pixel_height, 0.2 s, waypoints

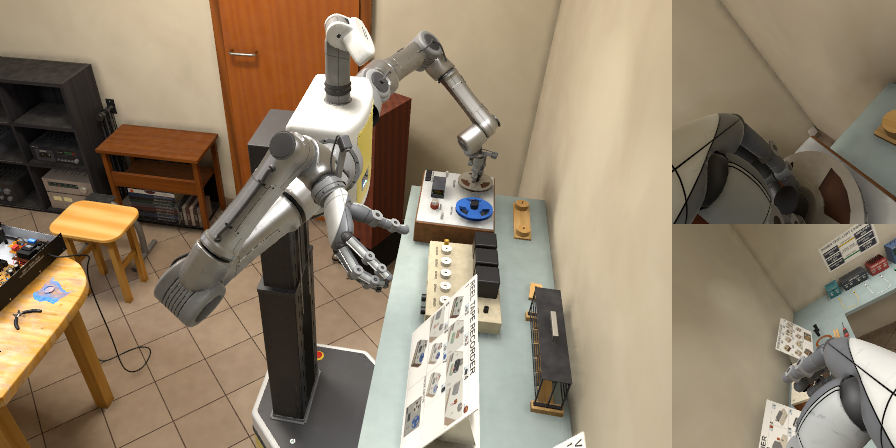R 92 635 750, 88 39 -27, -36 16 -92, 104, tips 9 -10 133, 25 112 135, 7 113 135, -11 113 131. L 506 1159 1794, -1 100 0, -45 0 -89, 19, tips 15 -30 134, 25 -66 136, 7 -66 135, -11 -46 60. Base. Camera 1305, -1 61 79, 100 1 0

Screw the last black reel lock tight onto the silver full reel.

R393250670t500500500 L475175145500569499485t497479493i498511496m500511495r500500500 B500500500
